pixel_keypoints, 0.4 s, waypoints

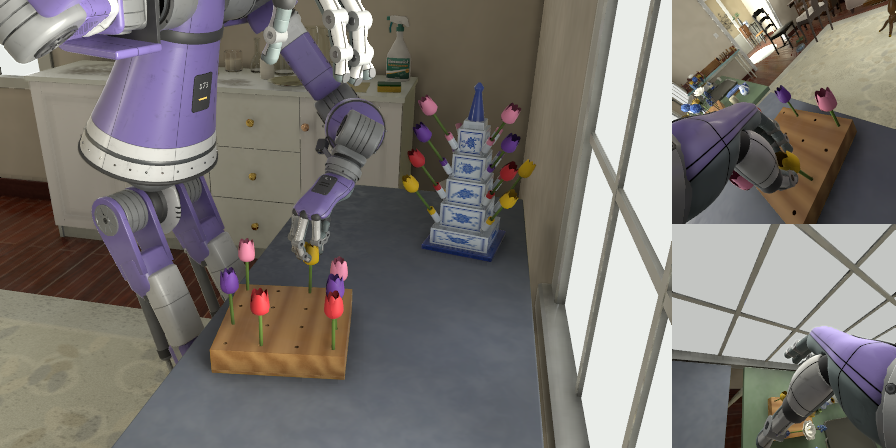R -21 -151 582, -1 92 40, 73 28 -62, 96, tips 15 -12 123, 21 106 124, 4 106 125, -13 107 122. L -44 46 1122, -5 93 35, 61 -25 75, 23, tips 15 -27 125, 23 -66 126, 7 -66 125, -10 -41 65. Base. Camera 622, 1 -92 -40

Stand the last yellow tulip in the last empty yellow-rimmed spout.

L477439499481530497467540501t501497499i500502500m500502499r500500499 B500500500
